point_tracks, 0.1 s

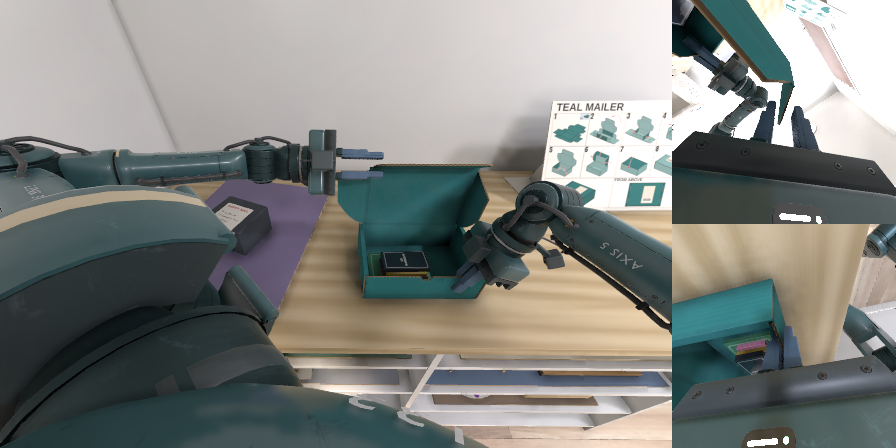R 240 118 506, -33 70 63, 0 67 -75, 3. L 73 -106 468, 100 2 0, 2 -100 -7, 23. Base. Head 47 41. Camera 473, 0 -75 -66
0: (502.1, 243.2, 0.431)
1: (455.0, 278.5, 0.515)
2: (459.0, 288.1, 0.498)
10: (308.9, 162.9, 0.467)
11: (375.5, 152.5, 0.466)
12: (374.7, 176.4, 0.469)
base: (0.000, 0.000, 0.000)
head: (0.820, 0.718)

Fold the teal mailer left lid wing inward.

0: (501.7, 243.6, 0.432)
1: (454.9, 279.2, 0.515)
2: (458.5, 287.7, 0.500)
10: (308.9, 163.0, 0.467)
11: (375.5, 153.2, 0.466)
12: (374.7, 176.0, 0.469)
